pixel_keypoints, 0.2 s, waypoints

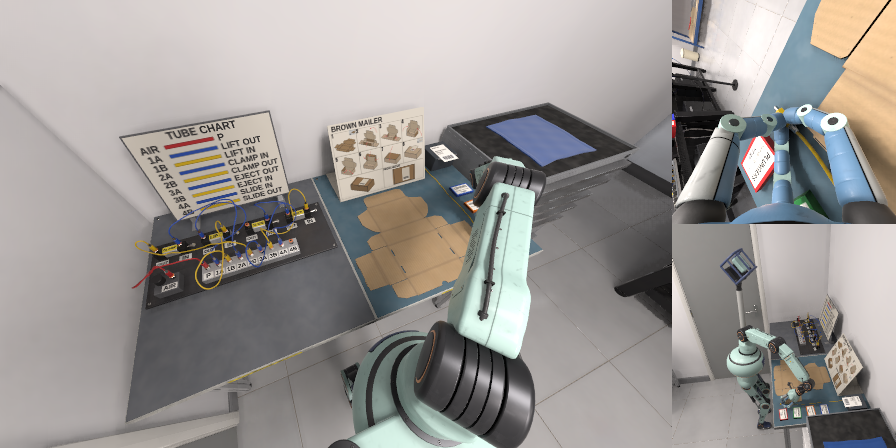R 574 79 808, 24 96 11, -22 -6 97, 1, tips 0 -5 140, 10 2 143, -10 2 143. Base. Head -20 53. Camera 709, 0 -60 -80

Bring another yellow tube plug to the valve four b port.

R651483500662533484651529515t500519486i467485471m532485471 B500500500
